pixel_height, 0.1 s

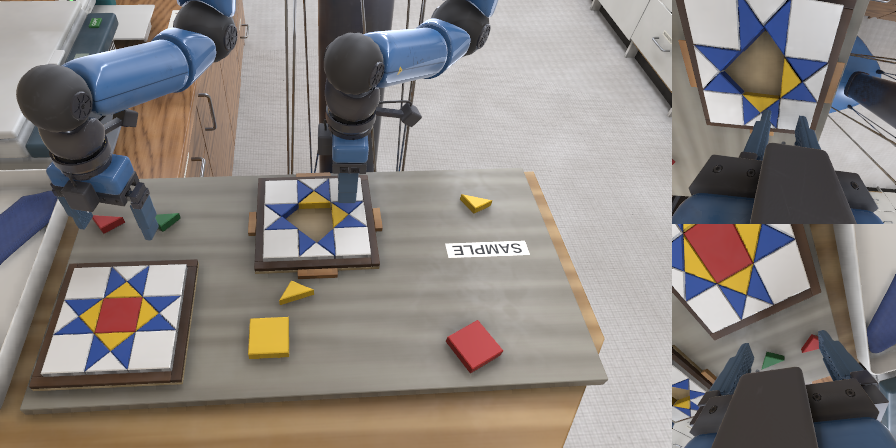R -312 592 480, 0 100 0, -98 0 18, 94. L 29 600 570, 0 100 0, 0 0 100, 37. Base. Camera 669, 2 77 63, 100 -2 0

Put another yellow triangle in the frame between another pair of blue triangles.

R116221078500500500500 L382185069500508500500 B500500500
